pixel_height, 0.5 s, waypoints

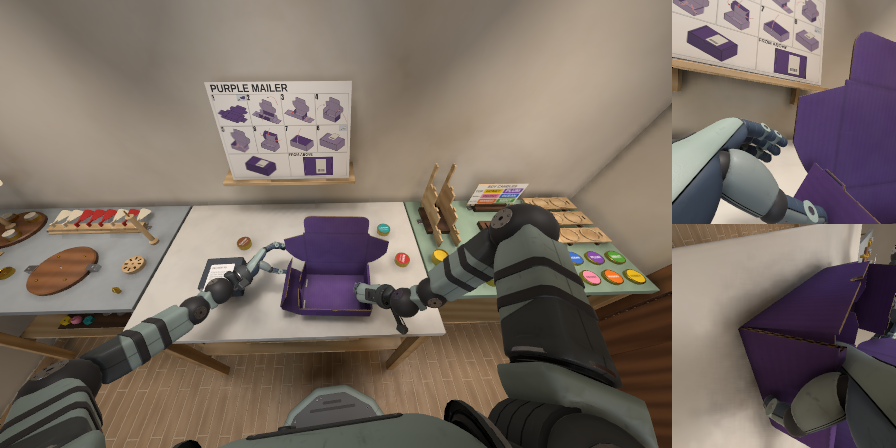R 106 704 322, 17 80 58, -98 14 10, 12, tips 13 31 101, 17 55 104, 4 56 104, -10 55 102. L -164 613 391, 90 40 19, 7 29 -95, 70, tips 13 2 104, 17 -81 105, 3 -80 105, -10 -81 102. Base. Camera 724, 0 75 66, 100 0 0

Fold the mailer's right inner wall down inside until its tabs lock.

R367293008511499500495t500501501i501498500m499497500r500498500 L275265127505503505501t500500500i500500500m500500500r500500500 B500500500
